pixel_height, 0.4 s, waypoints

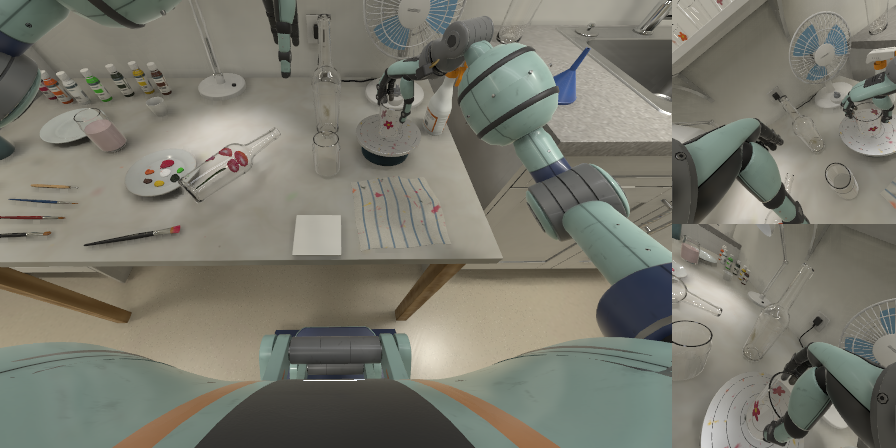R 140 356 588, -6 99 9, -56 -10 82, 65, tips 15 3 124, 21 82 125, 4 84 125, -13 79 121. L -80 190 477, 0 100 0, 1 0 -100, 96, tips 15 12 123, 21 -106 124, 4 -106 125, -13 -107 122. Camera 491, 0 83 55, 100 0 0

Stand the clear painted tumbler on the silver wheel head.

R391106137500500500504t501498500i500503500m500503499r500502500 L288052301
